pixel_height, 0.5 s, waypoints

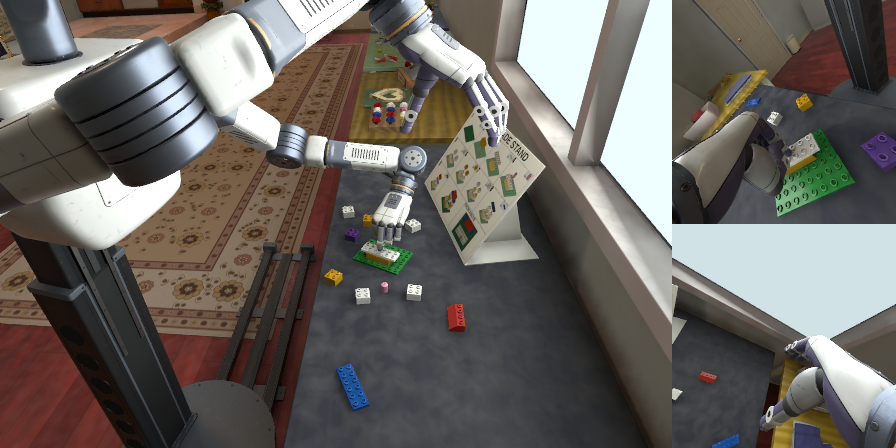R 141 244 573, 0 100 0, 95 0 -31, 96, tips 15 -12 123, 21 106 124, 4 106 125, -13 107 122, -28 104 102. L 78 687 894, -9 99 -14, 52 16 84, 0, tips 21 -44 80, 17 -51 126, 6 -44 75, -10 -40 67, -22 -39 60. Base. Camera 734, -3 57 82, 100 6 0

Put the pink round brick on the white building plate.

R447127491500500500500 L380241058500500500500t500500500i500503499m500500500r500500500l500500500 B500500500
